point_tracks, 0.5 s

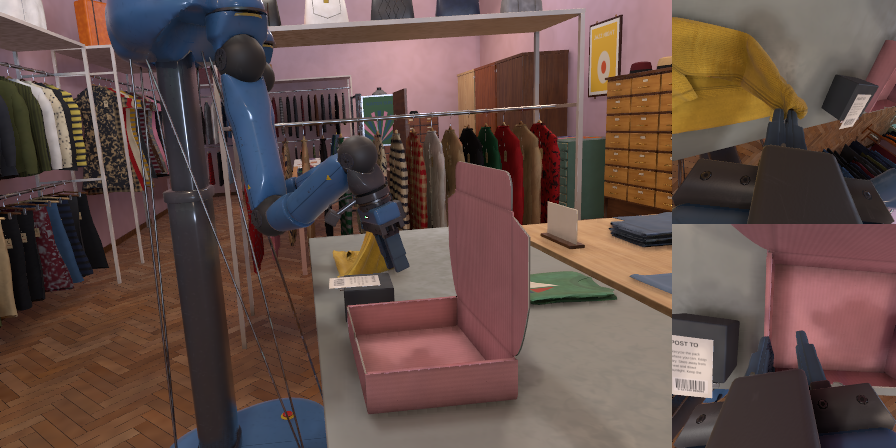R 119 76 1006, 35 91 20, 31 9 -95, 29. L 86 -1 1466, 9 93 -36, 2 -36 -93, 3. Base. Camera 430, -7 -98 -19
0: (375.0, 205.2, 0.982)
1: (390.5, 259.6, 1.029)
2: (401.0, 263.5, 0.982)
10: (360.6, 184.9, 1.509)
11: (365.5, 221.3, 1.456)
12: (364.9, 224.2, 1.477)
base: (0.000, 0.000, 0.000)

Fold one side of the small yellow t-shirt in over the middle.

10: (369.3, 186.5, 1.483)
11: (374.4, 225.1, 1.440)
12: (373.5, 227.3, 1.462)
